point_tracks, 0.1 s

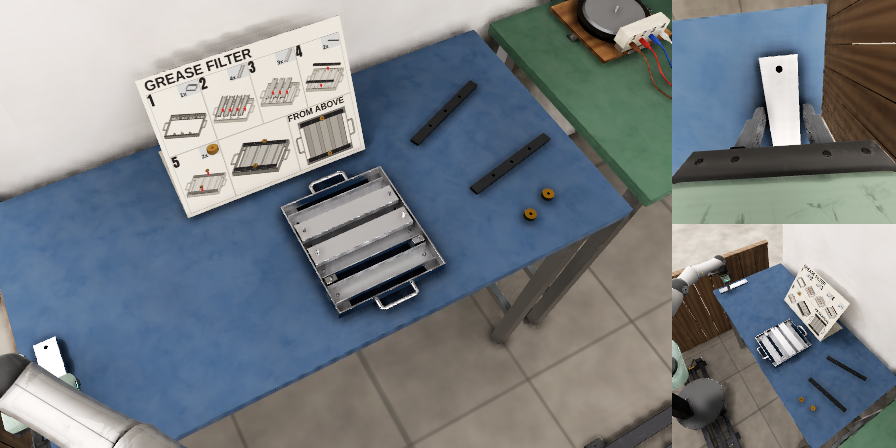R -463 334 1052, -3 51 86, -89 38 -26, 47. Base. Camera 1113, 3 -51 -86
0: (37.2, 399.6, 0.949)
1: (83.8, 408.9, 1.061)
2: (44.5, 427.2, 1.043)
base: (0.000, 0.000, 0.000)

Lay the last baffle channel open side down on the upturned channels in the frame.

0: (39.2, 400.8, 0.955)
1: (85.2, 409.9, 1.067)
2: (46.1, 428.1, 1.049)
